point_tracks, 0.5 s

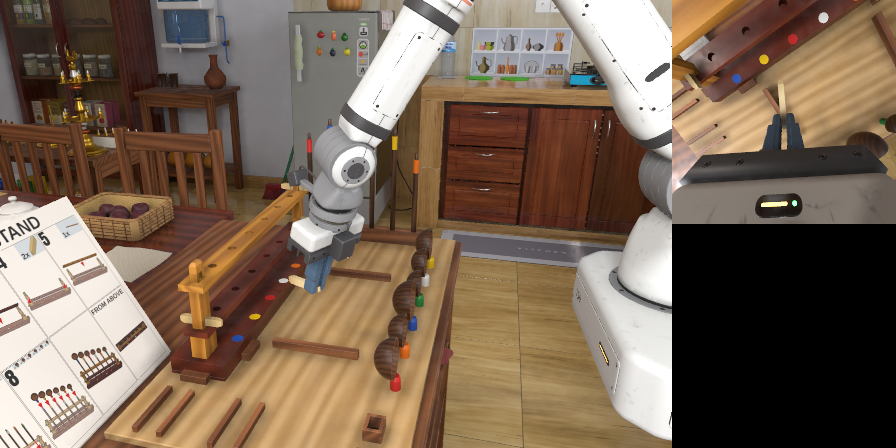R -33 93 893, -20 82 53, 69 -27 67, 7. Base. Camera 542, -1 -93 -36
0: (329.1, 218.8, 0.829)
1: (307.9, 284.8, 0.884)
2: (320.1, 279.0, 0.902)
base: (0.000, 0.000, 0.000)

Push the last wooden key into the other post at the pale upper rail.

0: (291.8, 203.2, 0.773)
1: (267.3, 276.2, 0.820)
2: (274.1, 270.6, 0.837)
